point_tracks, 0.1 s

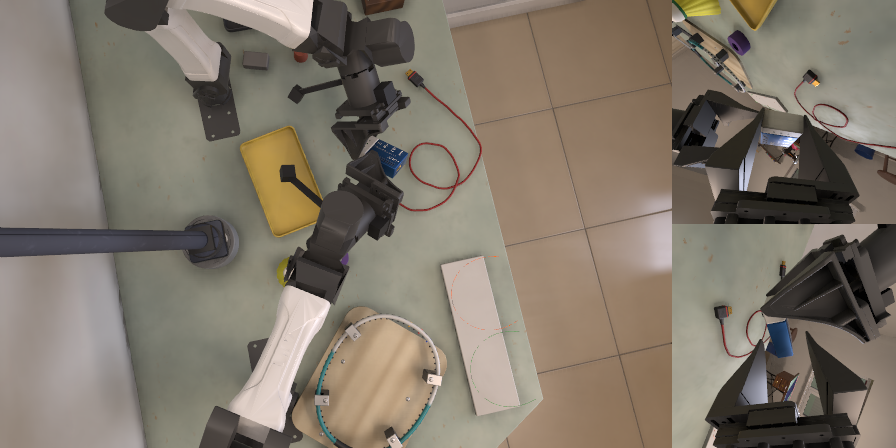R 56 -96 851, 59 -60 54, 8 -62 -78, 54. L 44 -139 891, 32 77 55, 54 -63 56, 49. Camera 976, 1 -10 -100
0: (326.0, 207.8, 0.786)
1: (365.3, 181.6, 0.880)
2: (371.0, 150.4, 0.822)
10: (338.5, 82.5, 0.824)
11: (369.7, 134.5, 0.910)
12: (349.6, 155.6, 0.871)

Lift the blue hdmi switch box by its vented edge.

0: (325.4, 209.3, 0.787)
1: (364.7, 183.4, 0.881)
2: (370.6, 152.3, 0.824)
10: (338.4, 82.5, 0.824)
11: (368.3, 136.0, 0.907)
12: (351.1, 154.0, 0.874)
